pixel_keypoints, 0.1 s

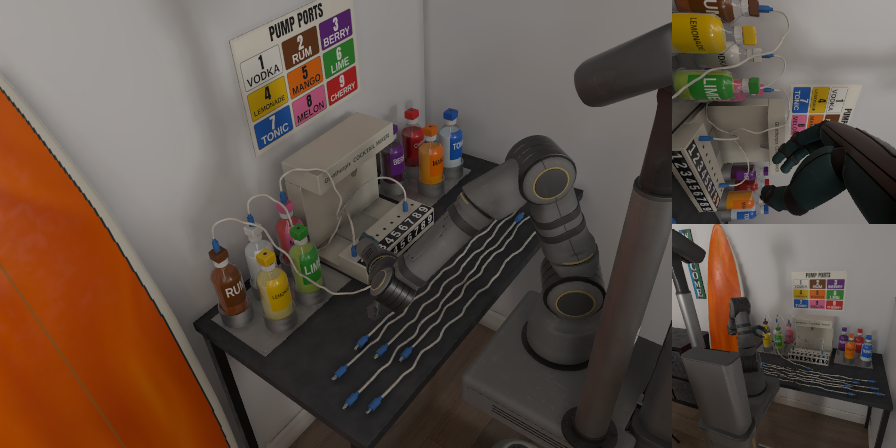R 91 58 1211, 39 2 92, -69 -66 31, 24, tips 13 21 104, 20 57 105, 5 57 105. Base. Camera 1072, -11 -78 -62

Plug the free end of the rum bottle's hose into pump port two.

R548516573571536564562517564t500501500i500499500m499499500 B500500500
